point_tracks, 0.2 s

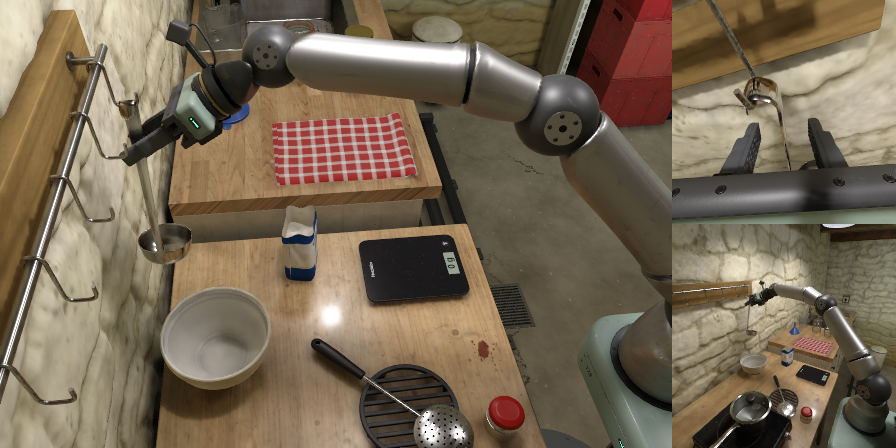R -271 -106 778, -85 47 22, -10 -57 82, 48. Base. Camera 1002, 1 -68 -74
0: (206.0, 98.4, 0.752)
1: (129.8, 156.5, 0.750)
2: (138.9, 133.4, 0.806)
base: (0.000, 0.000, 0.000)

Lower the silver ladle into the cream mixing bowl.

0: (206.0, 98.3, 0.752)
1: (132.6, 149.3, 0.767)
2: (136.4, 139.7, 0.790)
